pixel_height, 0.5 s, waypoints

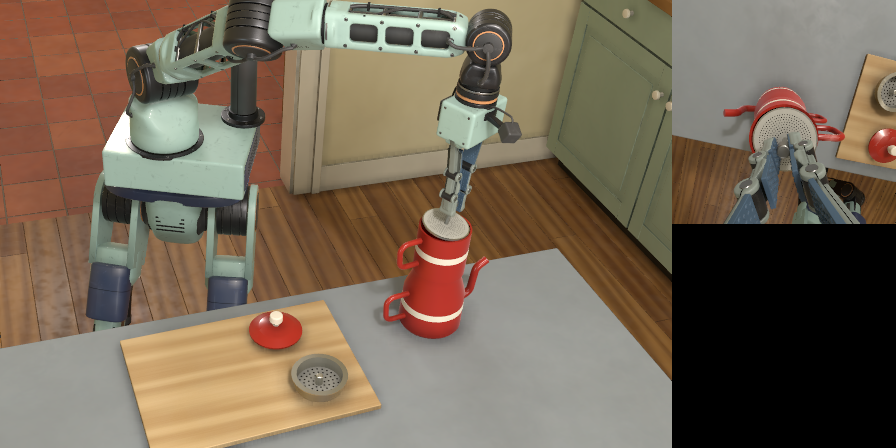R 251 837 1214, -4 100 -4, -65 -6 -76, 12. Camera 1094, 4 59 80, 100 -7 0

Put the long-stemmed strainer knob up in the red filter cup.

R445222209496500486488
